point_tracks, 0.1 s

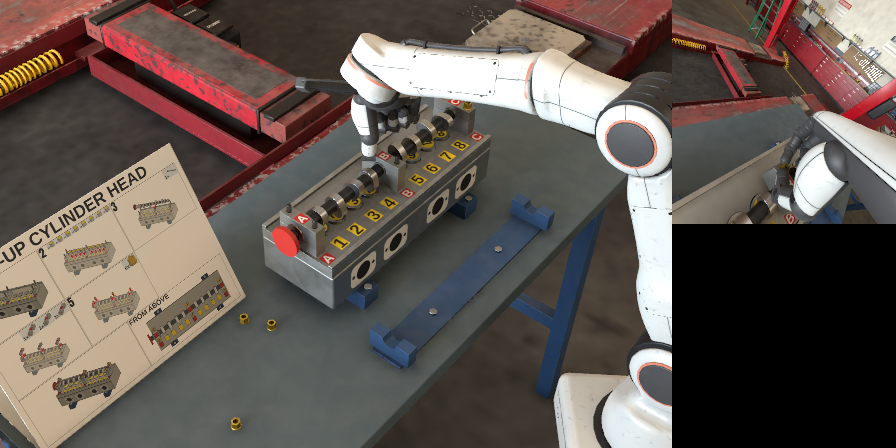R 63 -133 1590, 0 73 69, 19 -67 71, 0, tips 24 50 155, 27 79 157, 9 63 99, -14 60 88, -31 58 80. Base. Camera 1178, 0 -73 -68
0: (372.7, 90.3, 1.508)
1: (370.1, 150.6, 1.583)
2: (371.9, 143.5, 1.597)
3: (0.024, 0.050, 0.155)
4: (0.027, 0.079, 0.157)
5: (0.009, 0.063, 0.099)
6: (-0.014, 0.060, 0.088)
7: (-0.031, 0.058, 0.080)
base: (0.000, 0.000, 0.000)

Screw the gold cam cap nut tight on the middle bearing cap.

0: (373.7, 90.3, 1.508)
1: (371.1, 150.6, 1.583)
2: (372.9, 143.6, 1.597)
3: (0.026, 0.048, 0.155)
4: (0.026, 0.081, 0.157)
5: (0.009, 0.063, 0.100)
6: (-0.014, 0.060, 0.089)
